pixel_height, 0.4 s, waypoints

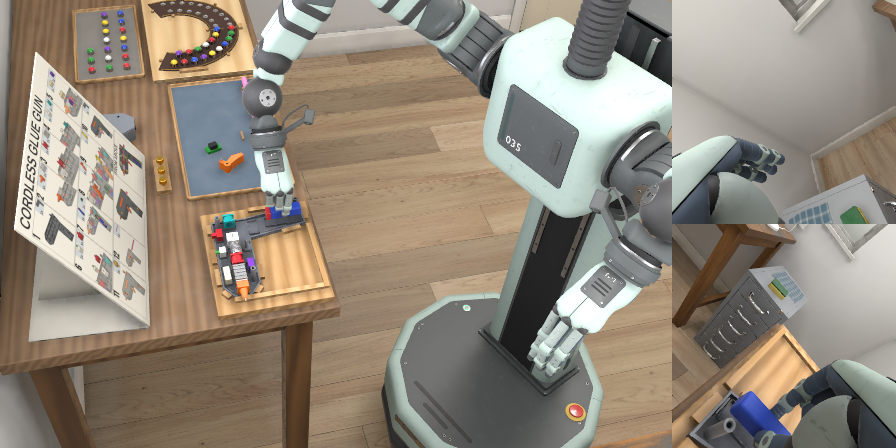R -51 1040 1010, 1 100 1, 24 0 -97, 6, tips 14 26 104, 14 51 105, 5 38 53, -8 36 47. L 313 791 562, 0 100 0, 80 0 60, 81, tips 13 10 103, 18 -89 104, 3 -89 105, -11 -90 102. Base. Camera 1096, 3 73 68, 100 -4 0

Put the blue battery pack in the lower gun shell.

R281213038500500499494t504517494i502485494m500500500r500500500 L564336305500500500500 B500500500
